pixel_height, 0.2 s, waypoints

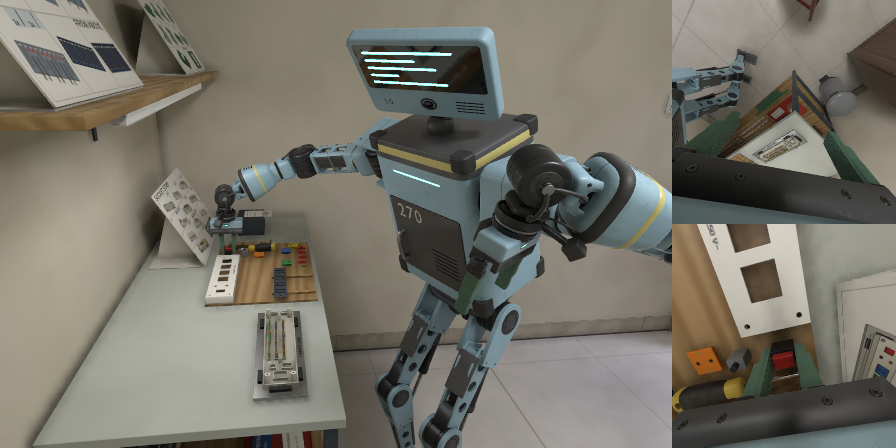R -383 681 1521, 0 100 -1, -99 0 -13, 28. L 242 352 639, -17 97 19, -74 0 -67, 110. Base. Camera 715, 1 35 94, 100 -2 0

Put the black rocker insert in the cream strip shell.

R226234094500500500472 L483291362500498499500 B500500500
